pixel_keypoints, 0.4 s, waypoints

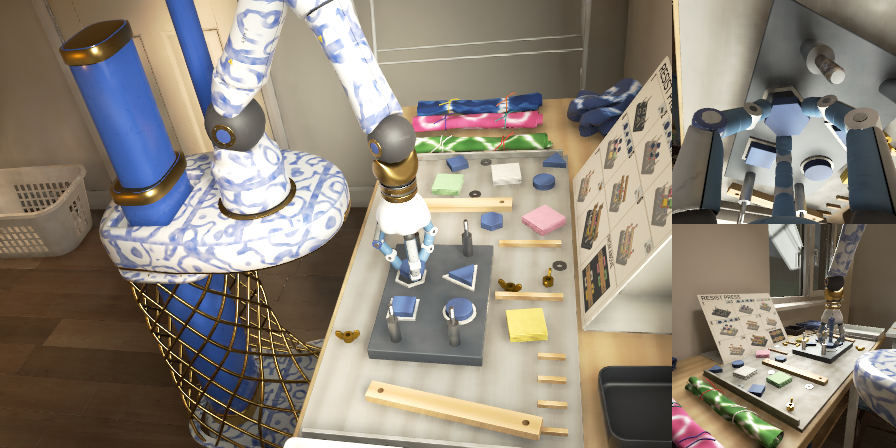R 130 69 1186, 18 80 58, 91 9 -40, 36, tips 0 -22 146, 23 14 146, -24 14 146. Base. Camera 830, -18 -79 -58

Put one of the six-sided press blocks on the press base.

R561480505559561501582564507t500510496i487491494m514493495 B500500500
